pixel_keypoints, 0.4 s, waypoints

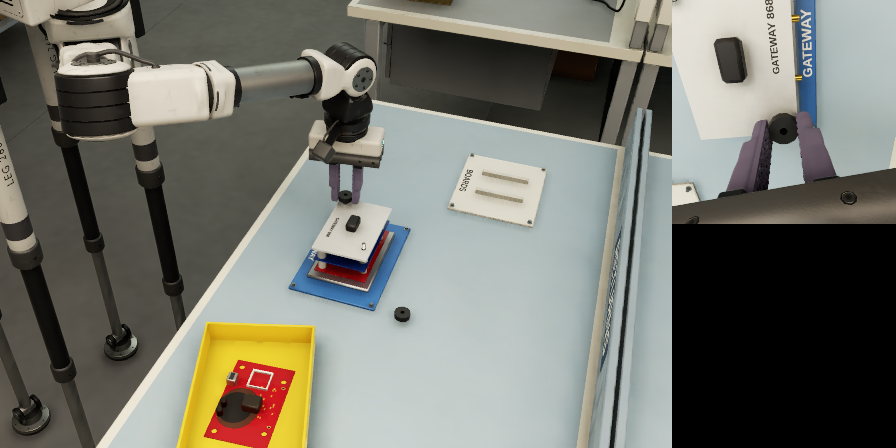R 16 -50 1244, -1 77 64, -98 -13 15, 23. Base. Camera 837, 1 -77 -63

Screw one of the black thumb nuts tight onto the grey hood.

R512361501526463493496445508 B500500500
